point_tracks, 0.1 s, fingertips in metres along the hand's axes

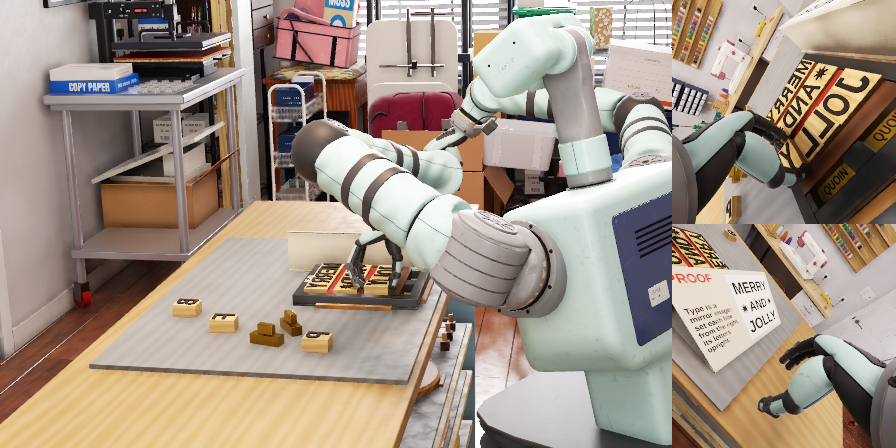R 199 -74 2161, 4 97 26, -99 1 11, 53, tips 13 6 104, 18 72 105, 3 72 106. L 66 96 1847, 0 100 9, 97 2 -24, 35, tips 13 -13 104, 17 -61 105, 3 -61 105. Base. Camera 617, -3 -97 -26
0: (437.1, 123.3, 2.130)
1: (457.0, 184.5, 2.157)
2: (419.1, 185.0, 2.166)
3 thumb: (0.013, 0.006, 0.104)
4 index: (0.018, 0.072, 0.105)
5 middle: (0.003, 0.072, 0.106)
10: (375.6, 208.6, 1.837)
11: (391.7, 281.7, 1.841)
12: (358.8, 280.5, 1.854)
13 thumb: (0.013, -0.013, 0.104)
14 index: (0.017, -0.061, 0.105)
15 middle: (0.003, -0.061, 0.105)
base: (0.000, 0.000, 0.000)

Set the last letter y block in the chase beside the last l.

0: (437.0, 123.3, 2.130)
1: (457.0, 184.5, 2.157)
2: (418.9, 185.0, 2.166)
3 thumb: (0.013, 0.007, 0.104)
10: (375.5, 208.6, 1.837)
11: (387.2, 281.6, 1.842)
12: (362.9, 280.7, 1.852)
13 thumb: (0.014, -0.016, 0.104)
14 index: (0.017, -0.059, 0.105)
15 middle: (0.003, -0.060, 0.105)
